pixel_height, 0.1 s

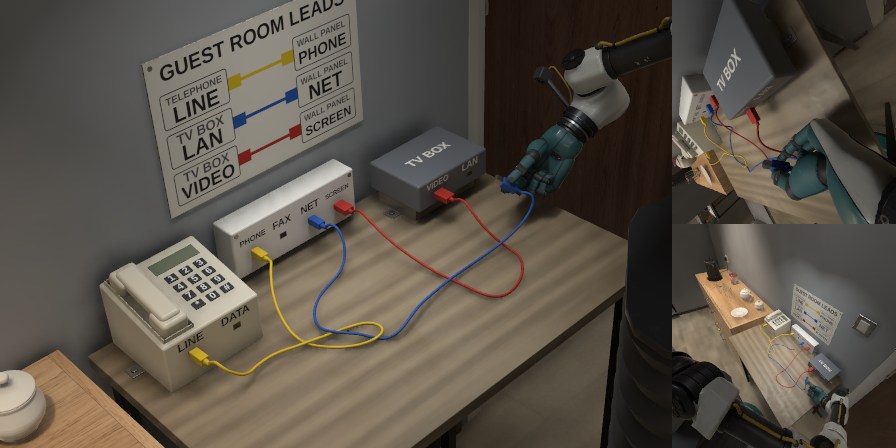R 219 983 1485, -62 -2 -78, -34 90 25, 2, tips 16 34 123, 17 58 125, 6 45 63, -10 43 56, -22 42 51. Base. Camera 1070, -4 57 82, 100 7 0

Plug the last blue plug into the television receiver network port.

R505180084486522487498t500510497i501490497m500500500r500500500l501499500 B500500500
